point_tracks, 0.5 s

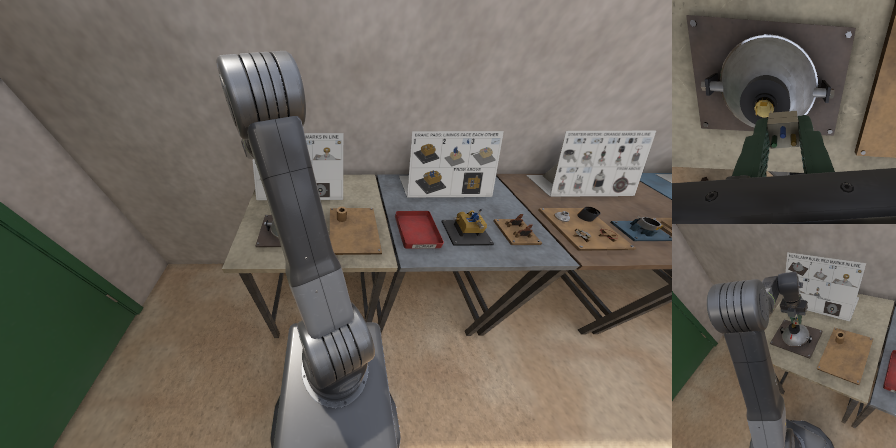R -175 -88 831, 1 71 70, 99 -12 11, 25. Camera 1537, 0 -71 -71
0: (282.1, 171.1, 0.746)
1: (281.7, 200.1, 0.828)
2: (293.8, 198.7, 0.833)

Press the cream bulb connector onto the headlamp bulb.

0: (276.6, 174.2, 0.753)
1: (279.7, 201.8, 0.838)
2: (285.1, 201.8, 0.838)
